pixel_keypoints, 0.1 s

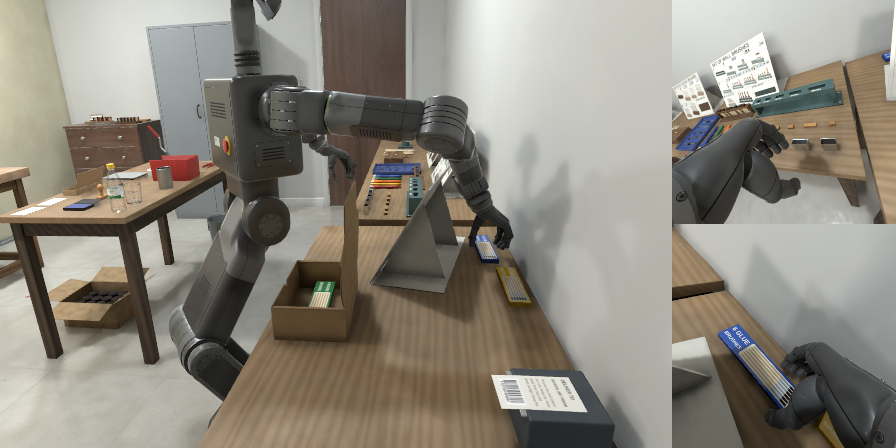R 432 53 1330, -9 87 48, 97 -3 24, 66, tips 15 6 125, 21 87 126, 4 88 126, -12 88 122, -27 90 109. L 29 -179 1763, 20 96 18, -92 25 -31, 46, tips 15 -16 125, 21 -77 126, 4 -77 125, -13 -78 122, -27 -80 109. Base. Camera 535, -4 -95 -31

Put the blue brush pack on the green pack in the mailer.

R657471503637525509662523501t500501500i500500500m500500500r500499500l499500500 L500383500500432501513427499t500500500i500500500m500500500r500500500l500500500 B500500500
